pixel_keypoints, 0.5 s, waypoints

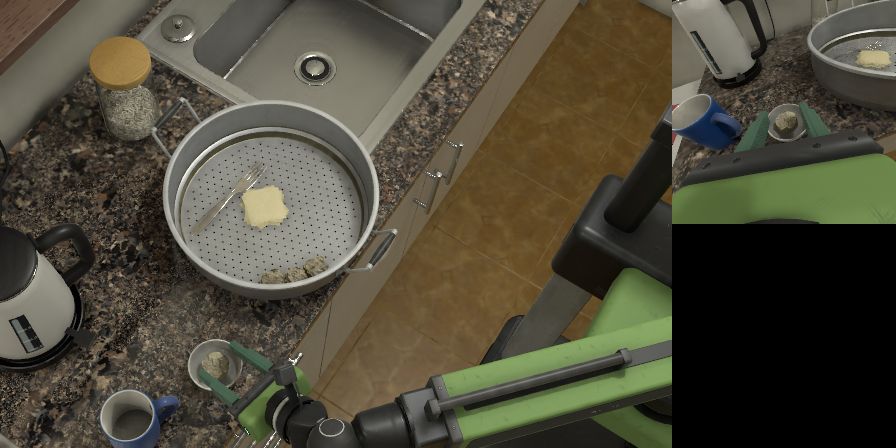R -172 214 1413, -66 -33 67, 69 -62 37, 53. Camera 1431, 7 -46 -89

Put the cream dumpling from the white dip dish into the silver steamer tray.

R428754507364726509397682508
